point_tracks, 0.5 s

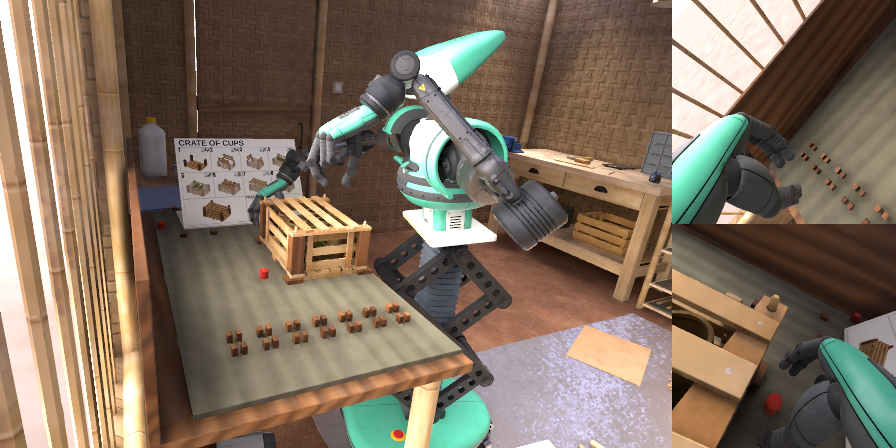R -209 -9 1377, 2 100 8, -90 6 -42, 72, tips 15 3 124, 23 90 126, 6 90 125, -10 40 66, -21 39 60. L -2 -84 798, -7 95 32, 99 3 15, 25, tips 15 -27 125, 23 -67 125, 7 -66 126, -10 -40 66, -21 -39 59. Base. Camera 512, 8 -94 -32
0: (267.8, 182.2, 1.367)
1: (283.0, 219.5, 1.397)
2: (254.9, 221.0, 1.358)
3: (0.015, 0.003, 0.124)
4: (0.023, 0.090, 0.126)
5: (0.006, 0.090, 0.125)
6: (-0.010, 0.040, 0.066)
7: (-0.021, 0.039, 0.060)
10: (338.9, 110.0, 0.760)
11: (345.9, 177.7, 0.801)
12: (321.9, 176.7, 0.795)
13: (0.015, -0.027, 0.125)
14: (0.023, -0.067, 0.125)
15: (0.007, -0.066, 0.126)
16: (-0.010, -0.040, 0.066)
17: (-0.021, -0.039, 0.059)
base: (0.000, 0.000, 0.000)

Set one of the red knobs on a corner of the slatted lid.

0: (267.8, 184.1, 1.369)
1: (279.1, 221.5, 1.393)
2: (258.8, 222.7, 1.365)
3: (0.015, 0.019, 0.124)
4: (0.023, 0.078, 0.126)
5: (0.006, 0.077, 0.125)
7: (-0.021, 0.040, 0.060)
10: (338.8, 110.1, 0.760)
11: (345.8, 177.8, 0.801)
12: (321.9, 176.8, 0.795)
